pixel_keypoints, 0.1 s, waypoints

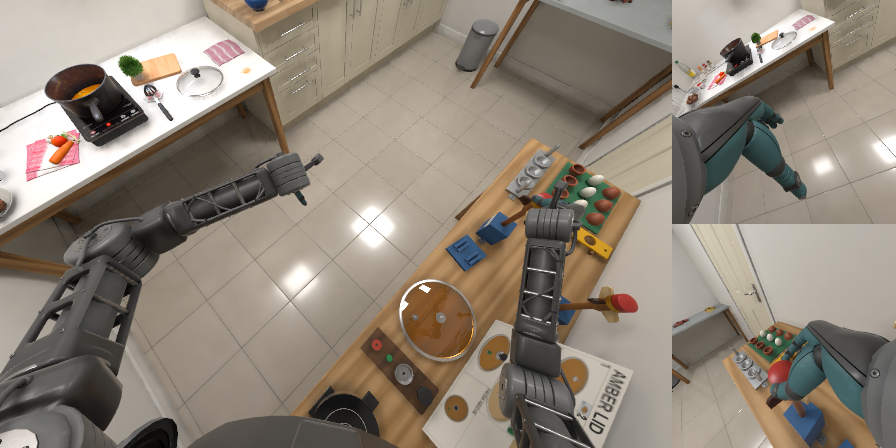R 606 -68 654, 19 -42 89, 97 24 -10, 24, tips 15 19 125, 16 73 125, 7 44 68, -10 41 59. L -140 -97 690, 14 38 91, 75 56 -35, 96, tips 15 12 123, 21 -106 124, 4 -106 125, -13 -107 122. Base. Camera 853, 0 -39 -92

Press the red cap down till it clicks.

R739488499702462499713465501t500512498i501487498m500500498r500500499 L438415499 B500500500
